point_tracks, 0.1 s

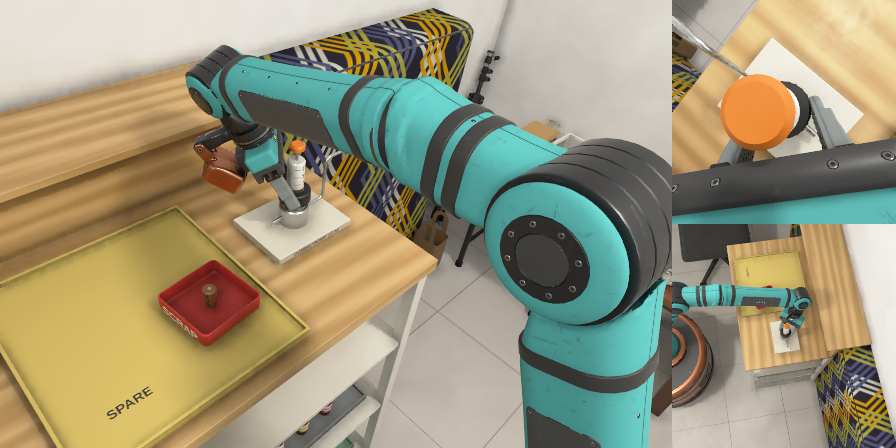R -78 -57 908, 39 67 63, 11 65 -76, 54. Camera 1438, 10 -75 -65
0: (256.2, 136.5, 0.832)
1: (289.1, 177.8, 0.935)
2: (291.2, 203.4, 0.880)

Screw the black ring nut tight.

0: (263.4, 126.1, 0.859)
1: (300.5, 179.3, 0.935)
2: (283.1, 198.4, 0.890)
